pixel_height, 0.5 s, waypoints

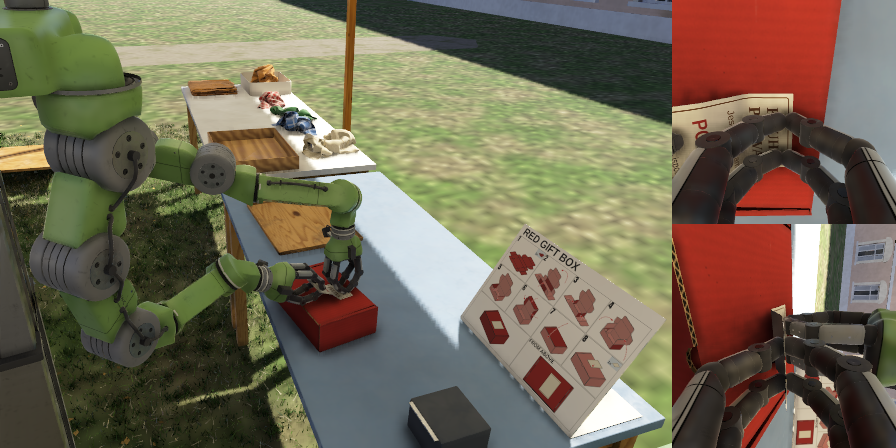R -26 731 1118, 77 41 49, 36 -91 20, 0, tips 18 -5 145, 18 6 145, -18 6 146, -18 -4 146. L 43 754 1161, 4 100 1, 85 -4 52, 0, tips 19 7 146, 18 -6 145, -18 -8 145, -18 5 145. Base. Camera 848, 1 45 90, 100 -3 0

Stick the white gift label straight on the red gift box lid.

R315283123501500500500t500495500i500504500m500505500r500495500 L341287086501500501500t500498499i500503499m500503499r500497499 B500500500
